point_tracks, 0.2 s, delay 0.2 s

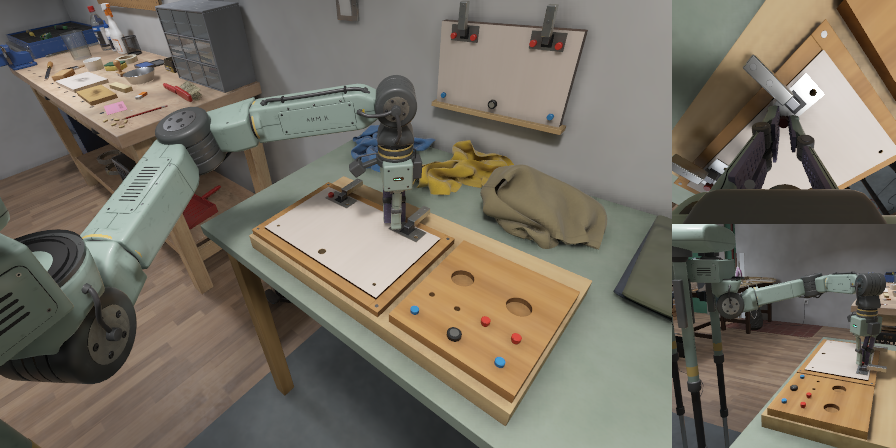R 122 -12 794, 9 78 62, 1 62 -78, 11. Base. Camera 571, -10 -78 -62
0: (394.4, 166.2, 0.719)
1: (393.3, 212.5, 0.806)
2: (395.3, 221.8, 0.782)
base: (0.000, 0.000, 0.000)

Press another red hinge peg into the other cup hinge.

0: (394.3, 174.2, 0.730)
1: (393.5, 219.9, 0.815)
2: (395.1, 227.8, 0.794)
